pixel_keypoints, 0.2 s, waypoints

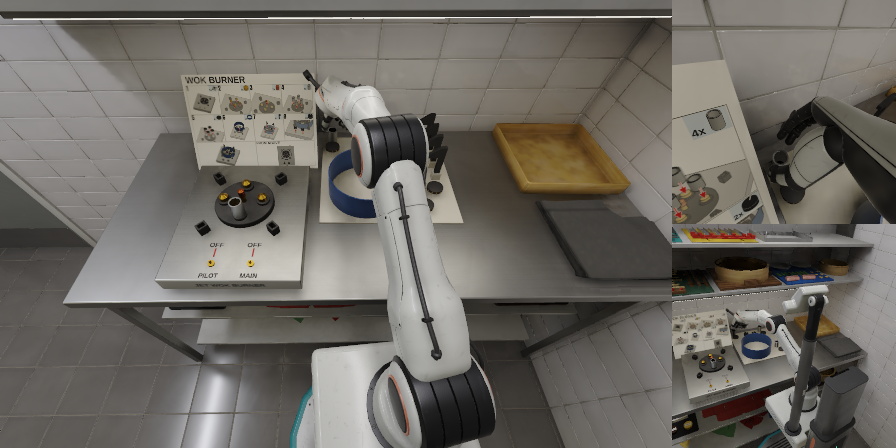R -11 -366 1063, -35 24 91, 72 -55 42, 52, tips 21 30 177, 33 103 178, 9 103 178, -14 58 94, -31 56 85. Base. Camera 711, 0 -61 -80

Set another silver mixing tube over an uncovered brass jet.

R508326511490360512502350507t500506500i500494500m500494500r500500499l501500499 B500500500
